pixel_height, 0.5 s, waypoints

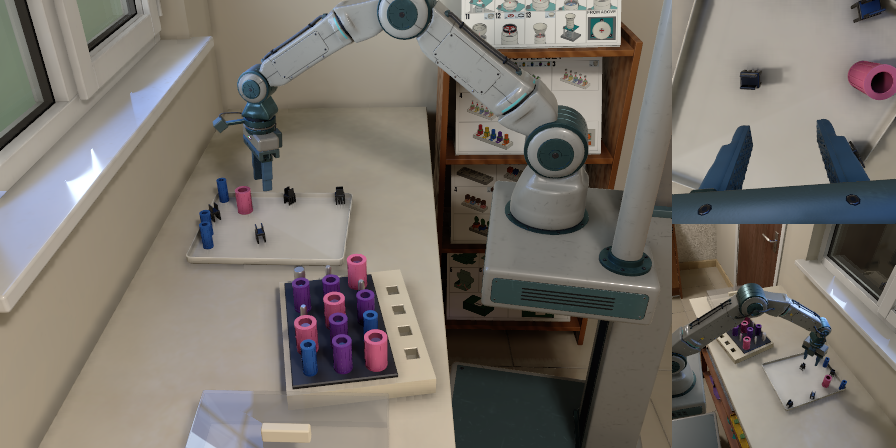R -199 706 1327, -6 100 -3, -41 1 91, 53. Base. Camera 841, -2 53 85, 100 5 0

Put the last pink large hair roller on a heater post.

R241175103499518502500 B500500500
